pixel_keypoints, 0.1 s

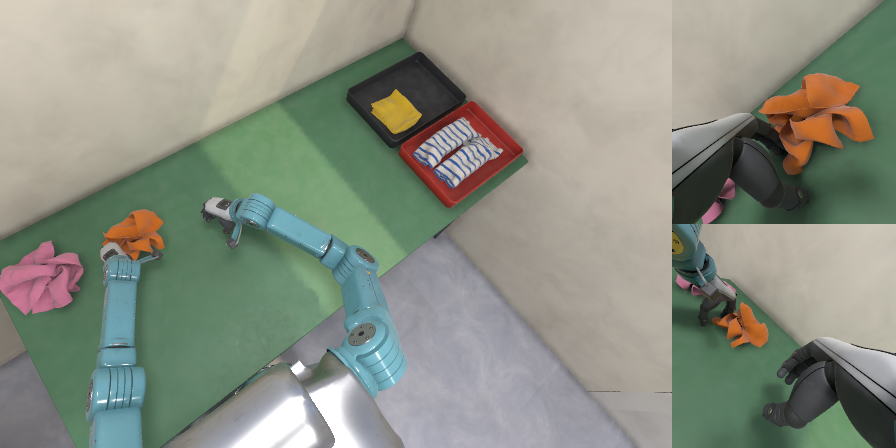R -332 0 1070, -29 44 85, -78 -63 6, 41, tips 15 19 124, 21 74 125, 4 74 125. L -605 111 1099, -15 36 92, 76 64 -13, 60, tips 15 -9 124, 21 -84 125, 4 -84 125. Base. Camera 1939, 13 -39 -91

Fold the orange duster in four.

R383468500391510500373487500t500501500m500500500 L276537501300568502283544500t501500500i500500500m500500500 B500500500
